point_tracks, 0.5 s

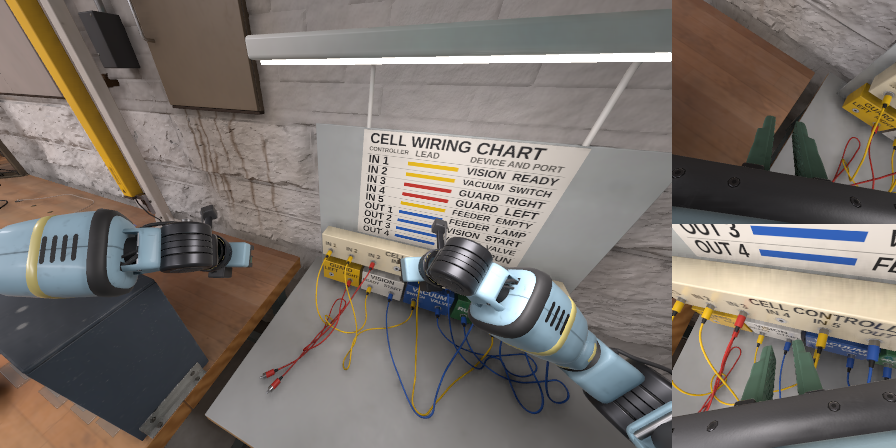R 186 116 559, -5 24 97, 100 -4 6, 21. L -234 88 556, 1 24 97, 100 0 -1, 21. Base. Head 0 34. Camera 641, 0 -83 -57
0: (432.6, 267.2, 0.442)
1: (401.7, 269.8, 0.557)
2: (417.6, 269.0, 0.560)
10: (215.5, 253.2, 0.439)
11: (248.9, 258.6, 0.556)
12: (232.6, 258.6, 0.556)
base: (0.000, 0.000, 0.000)
head: (0.000, 0.600)

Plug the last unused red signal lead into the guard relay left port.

0: (399.9, 291.0, 0.449)
1: (362.1, 297.1, 0.543)
2: (374.2, 289.0, 0.563)
10: (215.4, 253.2, 0.439)
11: (248.9, 258.6, 0.556)
12: (232.6, 258.6, 0.556)
